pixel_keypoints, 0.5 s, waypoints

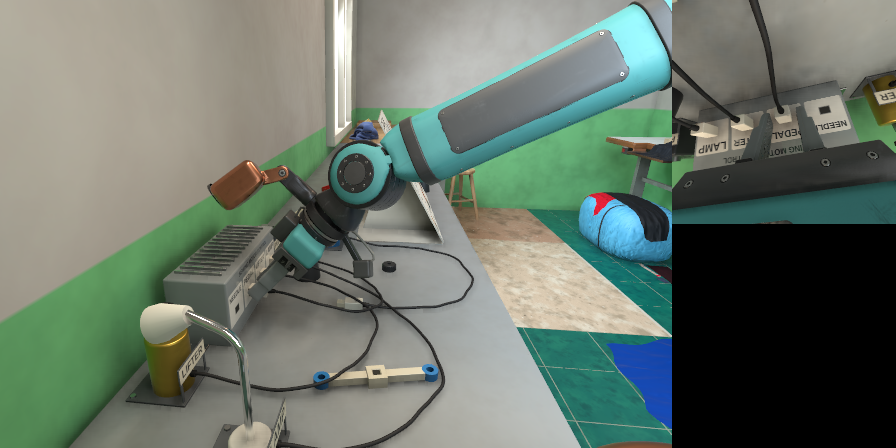R -108 89 581, -67 67 32, -12 32 -94, 32. Camera 325, 0 -95 -32

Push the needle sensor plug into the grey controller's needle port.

R533460477
